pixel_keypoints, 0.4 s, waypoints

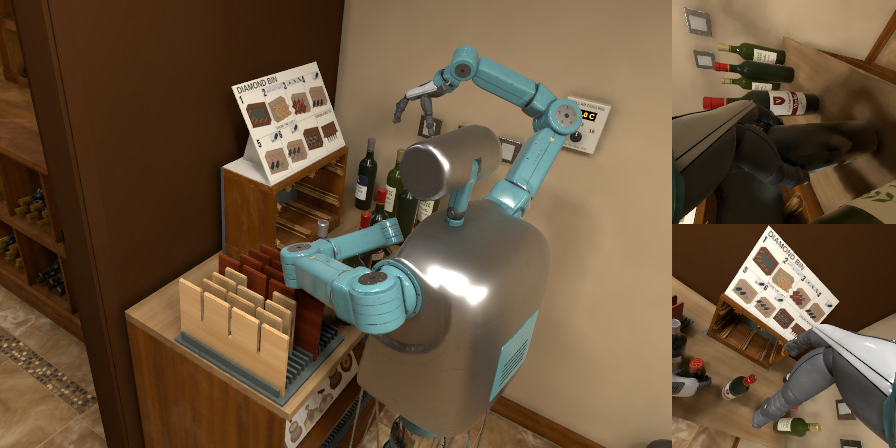R 217 -277 1448, -9 85 52, -74 -41 53, 96, tips 15 -12 123, 21 106 124, 4 106 125. L 77 86 1575, -61 49 62, -46 42 -78, 67, tips 17 -7 125, 22 -89 126, 4 -88 126. Base. Camera 1053, 10 -85 -52

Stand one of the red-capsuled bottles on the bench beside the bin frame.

R584288500 L549481483517520484526504478t500455489i499530496m500516498
